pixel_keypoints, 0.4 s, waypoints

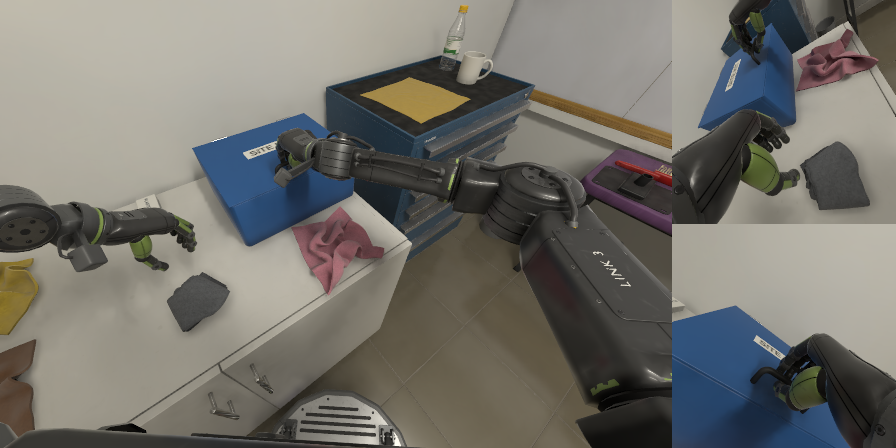R -121 -152 634, -31 24 92, -51 -86 5, 7, tips 16 37 123, 21 58 124, 4 60 124, -13 59 122, -28 61 110. L -318 62 503, -1 66 75, -54 63 -55, 40, tips 15 -19 124, 21 -74 125, 4 -74 125, -13 -75 122, -27 -77 109. Base. Head 3 49. Camera 573, 0 -66 -75

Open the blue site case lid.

R459369500453413500450404499t503527487i499484494m501492497r501494498l500496500 L306483500326560501353530500t500500500i500501500m500501500r500501500l500500500 B500500500 E500500
